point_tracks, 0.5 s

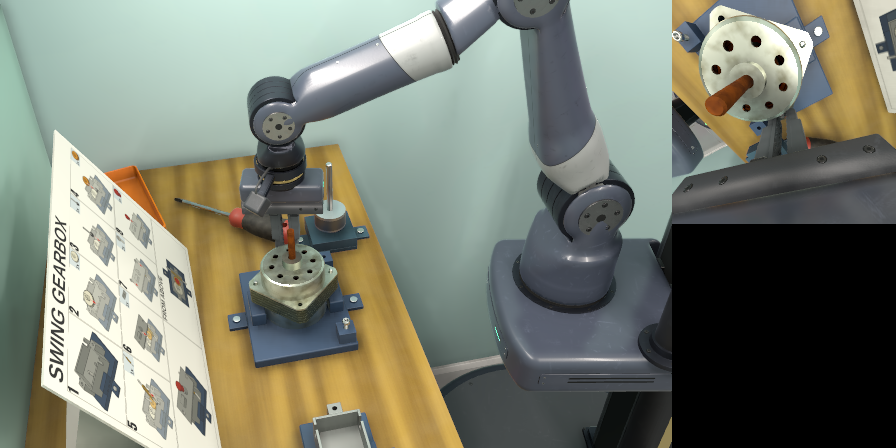R -71 29 1082, 2 77 64, -100 1 3, 10. Base. Camera 791, -1 -77 -63
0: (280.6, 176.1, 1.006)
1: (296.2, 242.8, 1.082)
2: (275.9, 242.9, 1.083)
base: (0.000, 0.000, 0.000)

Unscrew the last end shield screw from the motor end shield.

0: (278.4, 176.7, 1.004)
1: (297.0, 237.7, 1.090)
2: (270.3, 248.9, 1.072)
